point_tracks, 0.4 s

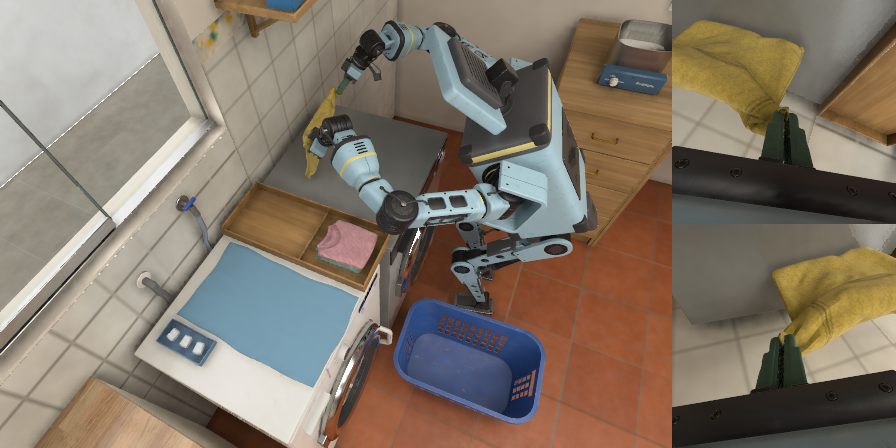R 14 -505 1539, -54 57 63, -14 67 -73, 4. L -78 -256 1372, -39 11 91, -41 87 -28, 4. Base. Camera 2023, -10 -57 -82
0: (356.8, 63.6, 1.464)
1: (339.1, 88.0, 1.547)
2: (338.3, 90.7, 1.530)
10: (325.0, 136.2, 1.262)
11: (310.5, 150.0, 1.369)
12: (313.4, 144.3, 1.376)
base: (0.000, 0.000, 0.000)

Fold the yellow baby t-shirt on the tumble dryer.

0: (364.7, 68.8, 1.469)
1: (350.0, 94.5, 1.558)
2: (349.0, 97.2, 1.541)
10: (334.0, 141.0, 1.272)
11: (322.9, 156.8, 1.382)
12: (325.1, 151.9, 1.388)
